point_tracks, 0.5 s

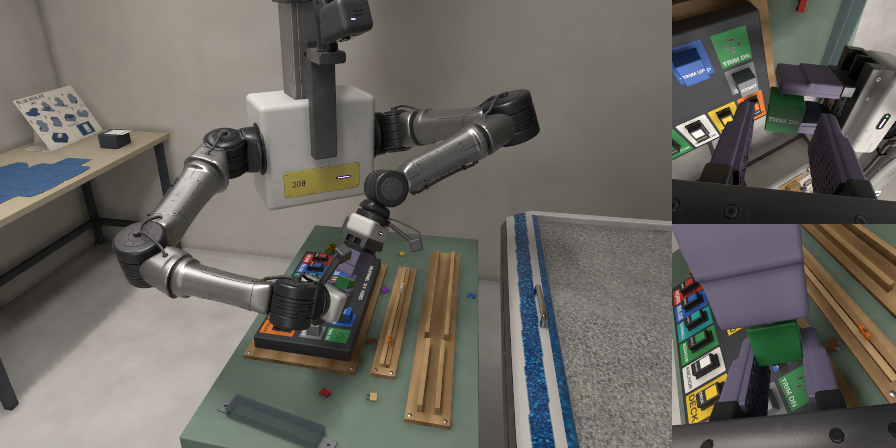R 7 139 994, 46 3 89, 82 36 -44, 27. L 31 88 995, -39 92 3, -41 -15 -90, 44. Base. Camera 705, -2 -90 -44
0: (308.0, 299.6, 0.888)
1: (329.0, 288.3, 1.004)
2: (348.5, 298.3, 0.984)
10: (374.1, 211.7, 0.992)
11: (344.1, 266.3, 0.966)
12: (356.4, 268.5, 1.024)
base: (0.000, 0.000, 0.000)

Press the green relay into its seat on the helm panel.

0: (307.8, 299.6, 0.887)
1: (334.3, 291.2, 0.998)
2: (342.6, 295.5, 0.990)
10: (369.9, 220.9, 0.992)
11: (339.8, 275.7, 0.967)
12: (352.3, 277.4, 1.024)
